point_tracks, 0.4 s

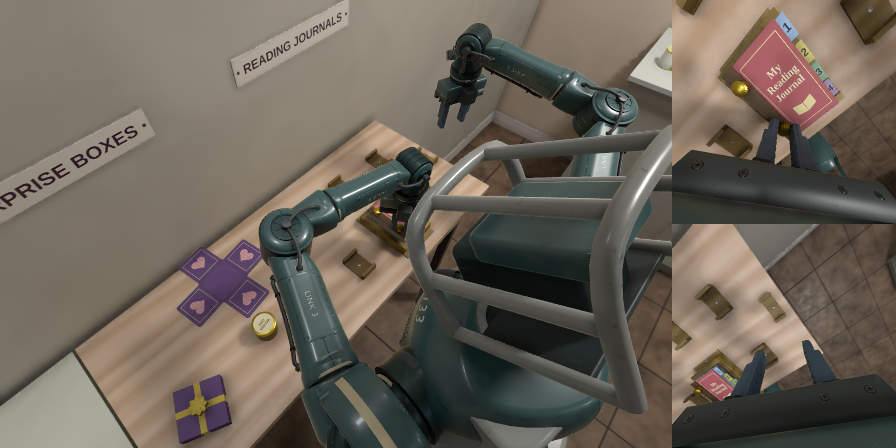R 303 -274 970, 3 57 82, 92 -34 20, 51. L 158 4 907, 2 56 82, 98 14 -12, 17. Base. Camera 822, -1 -57 -82
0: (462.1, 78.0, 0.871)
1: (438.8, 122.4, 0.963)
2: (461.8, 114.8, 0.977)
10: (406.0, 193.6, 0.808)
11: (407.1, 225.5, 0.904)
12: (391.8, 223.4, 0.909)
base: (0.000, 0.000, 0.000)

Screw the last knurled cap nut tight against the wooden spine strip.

0: (462.0, 78.1, 0.871)
1: (438.8, 122.5, 0.963)
2: (461.7, 114.9, 0.977)
10: (405.7, 193.4, 0.808)
11: (408.9, 226.0, 0.904)
12: (388.8, 222.9, 0.910)
